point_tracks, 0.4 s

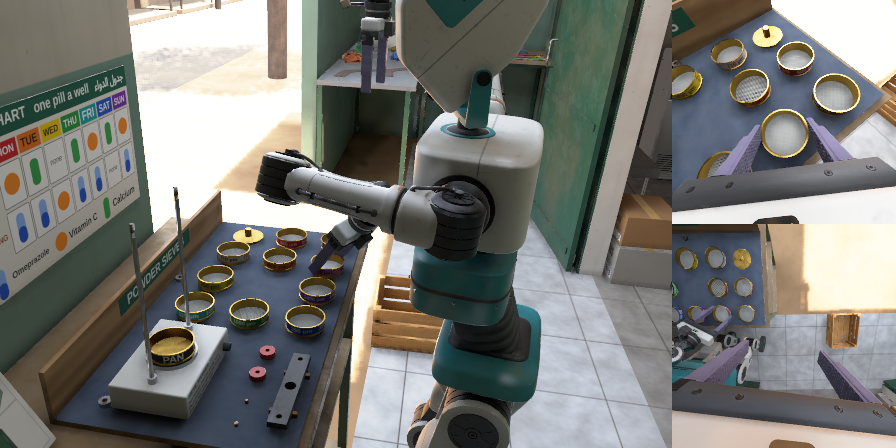R 99 -374 1532, -3 90 43, 33 -40 86, 128. L -23 92 1429, -46 57 68, 64 -31 70, 82. Base. Camera 1596, 3 -90 -43
0: (375.2, 34.7, 1.481)
1: (364.3, 87.4, 1.469)
2: (380.0, 76.9, 1.596)
10: (349.1, 233.3, 1.348)
11: (338.8, 253.3, 1.465)
12: (311.9, 267.9, 1.393)
base: (0.000, 0.000, 0.000)

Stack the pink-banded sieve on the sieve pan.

10: (346.4, 217.5, 1.319)
11: (334.9, 239.9, 1.432)
12: (310.0, 252.6, 1.368)
